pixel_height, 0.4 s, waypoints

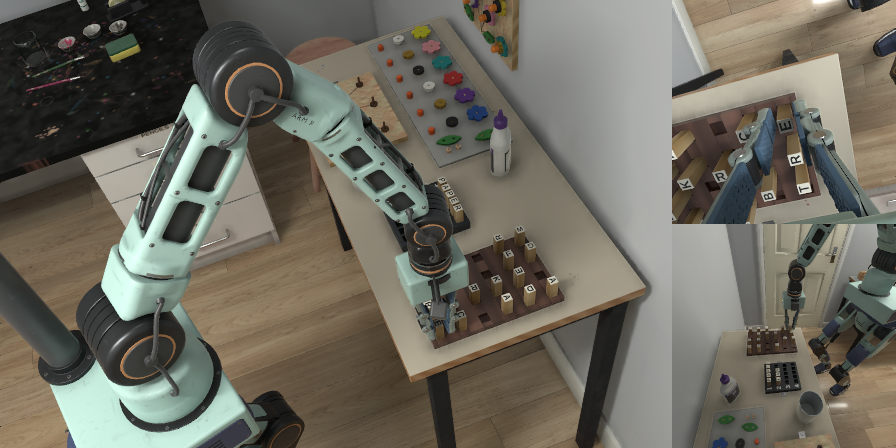R -12 1071 646, 0 100 -1, -95 0 -30, 22. Base. Camera 1126, -13 76 63, 99 17 0

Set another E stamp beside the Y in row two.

R438323055500500500485 B500500500
